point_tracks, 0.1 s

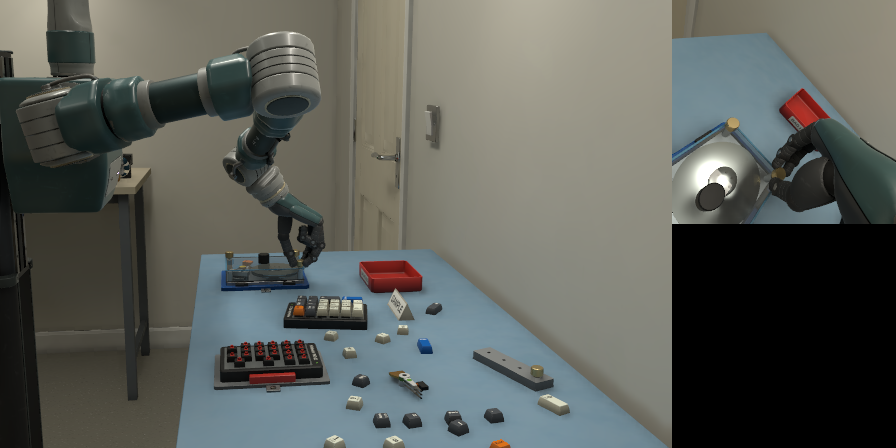R -69 68 1396, -1 98 19, 92 -6 39, 7, tips 16 34 124, 23 57 125, 6 56 125, -10 43 56, -22 42 51. Base. Camera 1246, 1 -98 -20
0: (299.1, 196.9, 1.374)
1: (292.4, 259.1, 1.391)
2: (305.7, 258.0, 1.401)
3: (0.016, 0.034, 0.124)
4: (0.023, 0.057, 0.125)
5: (0.006, 0.056, 0.125)
6: (-0.010, 0.043, 0.056)
7: (-0.022, 0.042, 0.051)
base: (0.000, 0.000, 0.000)

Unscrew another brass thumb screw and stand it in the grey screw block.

0: (299.1, 197.1, 1.372)
1: (295.3, 259.6, 1.389)
2: (302.7, 257.8, 1.403)
3: (0.016, 0.048, 0.120)
4: (0.022, 0.052, 0.123)
5: (0.006, 0.049, 0.122)
6: (-0.011, 0.043, 0.056)
